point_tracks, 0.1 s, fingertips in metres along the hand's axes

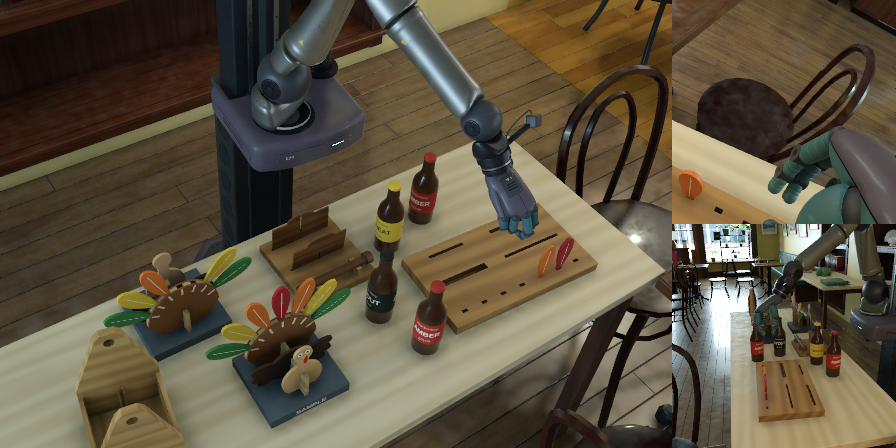R 355 -2 1654, 11 56 82, 48 69 -53, 20, tips 15 29 125, 24 65 126, 6 64 125, -10 40 66, -21 39 59. Base. Camera 1401, 5 -68 -73
0: (520.7, 185.6, 1.555)
1: (510.0, 215.0, 1.665)
2: (522.3, 229.3, 1.643)
3 thumb: (0.015, 0.029, 0.125)
4 index: (0.024, 0.065, 0.126)
5 middle: (0.006, 0.064, 0.125)
6 ring: (-0.010, 0.040, 0.066)
7 little: (-0.021, 0.039, 0.059)
base: (0.000, 0.000, 0.000)

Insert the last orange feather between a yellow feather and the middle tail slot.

0: (550.9, 188.2, 1.597)
1: (538.4, 219.6, 1.704)
2: (551.1, 233.0, 1.681)
7 little: (-0.021, 0.039, 0.058)
